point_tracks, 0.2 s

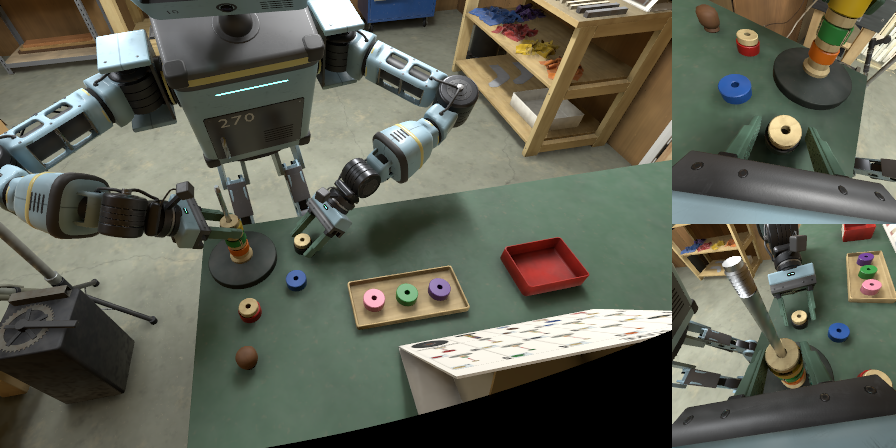R -224 3 784, 70 9 71, 51 63 -58, 44. L -80 45 884, -66 72 21, -51 -63 59, 62. Camera 709, -3 -66 -75
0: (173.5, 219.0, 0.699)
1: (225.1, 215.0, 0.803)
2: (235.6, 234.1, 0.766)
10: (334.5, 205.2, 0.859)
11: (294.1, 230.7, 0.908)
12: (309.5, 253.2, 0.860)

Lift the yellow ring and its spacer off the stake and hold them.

0: (169.3, 212.0, 0.683)
1: (223.9, 211.2, 0.782)
2: (231.8, 225.6, 0.754)
10: (337.9, 195.1, 0.843)
11: (297.1, 222.3, 0.891)
12: (312.0, 243.3, 0.845)
